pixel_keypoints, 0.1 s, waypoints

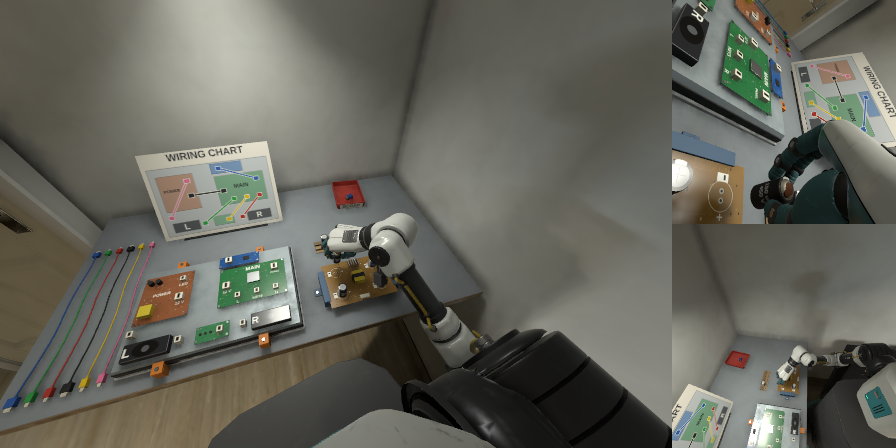R 3 89 653, -14 42 90, -97 -24 -4, 17, tips 15 29 124, 25 60 125, 7 62 126, -10 42 56, -22 42 51. Base. Head -25 45. Camera 636, 1 -70 -72

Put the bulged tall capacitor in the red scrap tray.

R508494559505520550498516553t502523492i497490496m499488495r500500500l501499501 B500500500 E500500
